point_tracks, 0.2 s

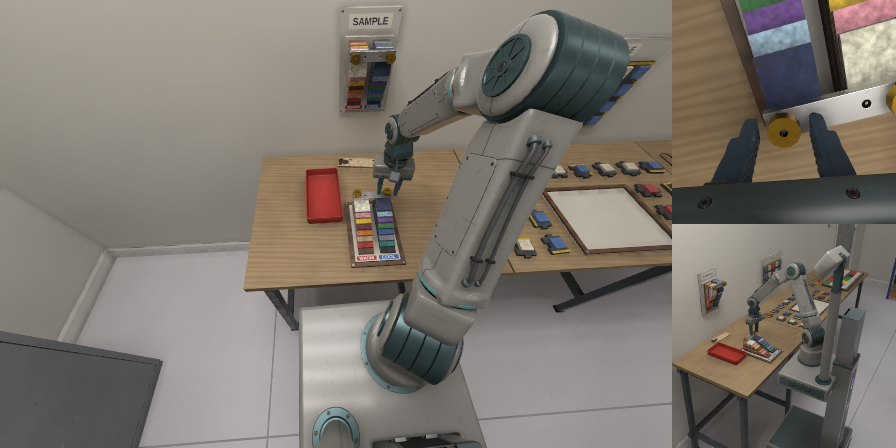R 164 -107 787, 0 56 83, -99 -9 6, 40. Base. Head -5 56. Camera 694, 0 -56 -83
0: (394.0, 160.5, 0.687)
1: (396.0, 190.3, 0.785)
2: (377.0, 188.7, 0.789)
base: (0.000, 0.000, 0.000)
head: (-0.086, 0.978)

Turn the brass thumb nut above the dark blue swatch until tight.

0: (394.0, 160.3, 0.688)
1: (389.6, 189.2, 0.788)
2: (383.3, 189.4, 0.787)
